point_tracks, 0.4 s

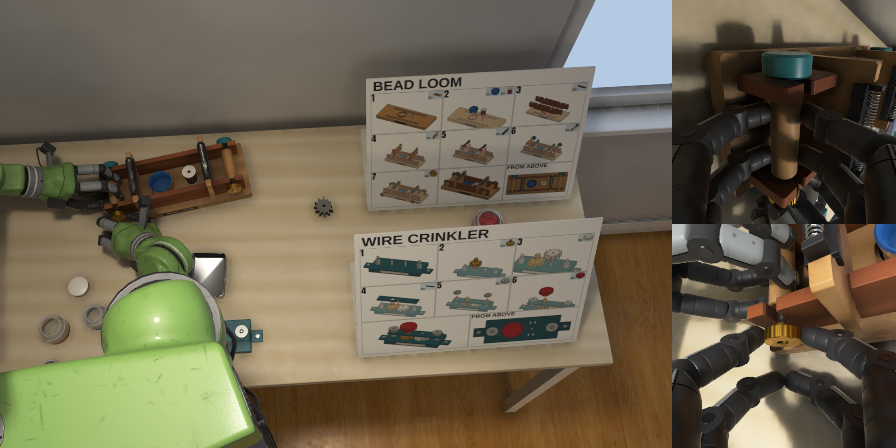R -433 3 1541, -55 -26 80, 83 0 56, 25, tips 19 -20 147, 18 20 146, -18 7 142, -18 -8 142. L -451 -68 1560, 74 7 67, 63 -42 -65, 15, tips 19 16 145, 18 -15 145, -18 -15 145, -18 16 146. Base. Camera 1469, 0 -37 -93
0: (138.2, 241.6, 1.445)
1: (106.4, 224.6, 1.528)
2: (128.4, 224.5, 1.553)
3: (0.019, -0.020, 0.147)
4: (0.018, 0.020, 0.146)
5: (-0.018, 0.007, 0.142)
6: (-0.018, -0.008, 0.142)
10: (52.5, 183.1, 1.480)
11: (115.0, 185.4, 1.549)
12: (107.2, 193.4, 1.572)
13: (0.019, 0.016, 0.145)
14: (0.018, -0.015, 0.145)
15: (-0.018, -0.015, 0.145)
16: (-0.018, 0.016, 0.146)
base: (0.000, 0.000, 0.000)

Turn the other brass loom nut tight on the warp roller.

0: (111.6, 245.1, 1.431)
1: (107.4, 227.7, 1.542)
2: (132.6, 221.6, 1.545)
3: (0.019, -0.024, 0.147)
4: (0.018, 0.024, 0.146)
5: (-0.018, 0.010, 0.142)
6: (-0.018, -0.011, 0.142)
10: (60.5, 178.8, 1.469)
11: (115.8, 188.6, 1.558)
12: (109.4, 192.9, 1.568)
13: (0.018, -0.003, 0.136)
14: (0.018, 0.012, 0.132)
15: (-0.018, 0.012, 0.132)
16: (-0.018, -0.015, 0.130)
